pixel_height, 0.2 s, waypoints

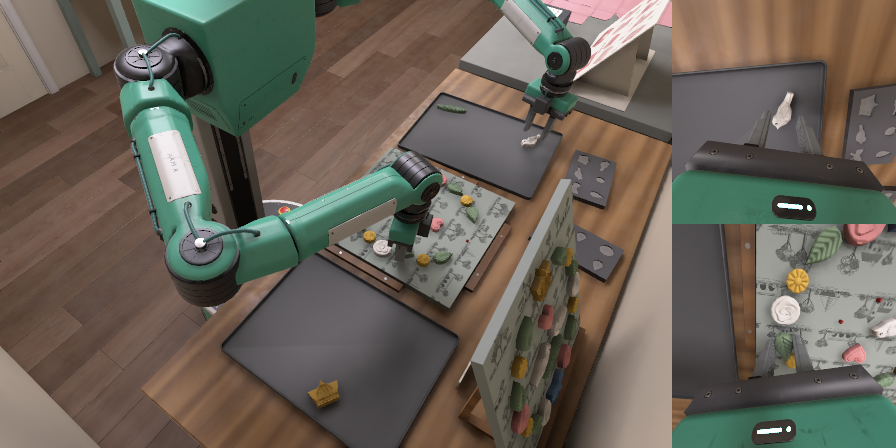R 134 763 554, 0 100 0, 33 0 94, 25. L 517 765 937, -1 100 -1, 67 0 -74, 38. Base. Camera 810, 0 77 63, 100 0 0

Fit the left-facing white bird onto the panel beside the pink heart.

R401249047500501500475 L535129045501499499500 B500500500
